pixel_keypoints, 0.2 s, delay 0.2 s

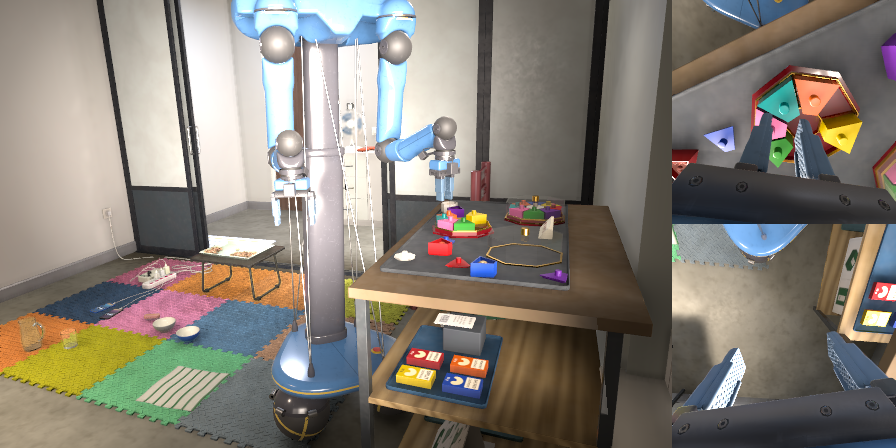R -119 -10 1412, 5 97 23, 99 -2 -16, 94. L 361 -92 1616, 5 97 24, 84 -17 51, 28. Base. Camera 1268, -5 -97 -25

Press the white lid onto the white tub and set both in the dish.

R455432500 L607404500 B521475508
